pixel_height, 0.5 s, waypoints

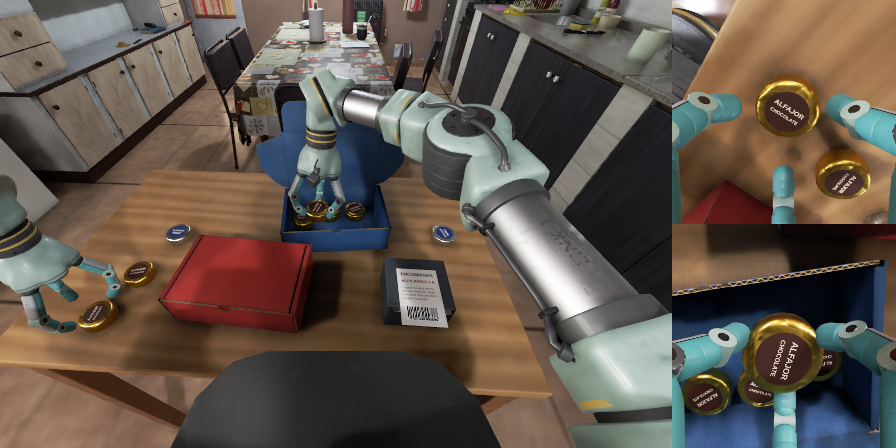R -42 422 474, -8 98 -16, -82 2 57, 52, tips 0 -35 147, 29 17 146, -29 17 146. L -461 459 250, 5 99 -9, -90 9 42, 68, tips 0 42 146, 37 -21 146, -36 -21 146. Base. Head 0 45. Camera 518, 0 71 70, 100 0 0

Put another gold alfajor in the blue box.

R315230025500500500485t500502500i497498499m502498499 L096312020500500500489t500495500i496502500m504503500 B500500500
